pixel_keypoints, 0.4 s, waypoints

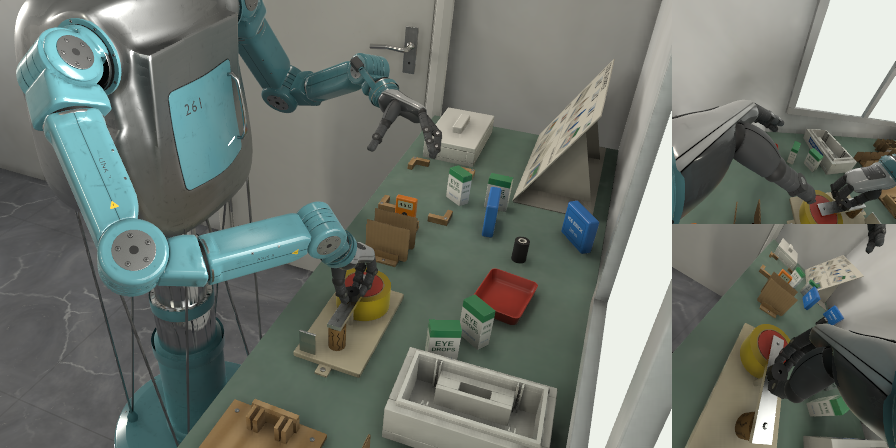R 29 125 1174, -2 84 55, 67 -40 63, 23, tips 15 28 124, 23 66 125, 6 65 125. L 128 -148 1241, -20 90 -39, -96 -9 27, 96, tips 15 12 123, 21 -106 124, 4 -106 125. Base. Camera 846, 2 -83 -56

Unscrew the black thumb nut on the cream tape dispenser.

R516519501515606503512592499t503519494i499491498m500490496 L574309500
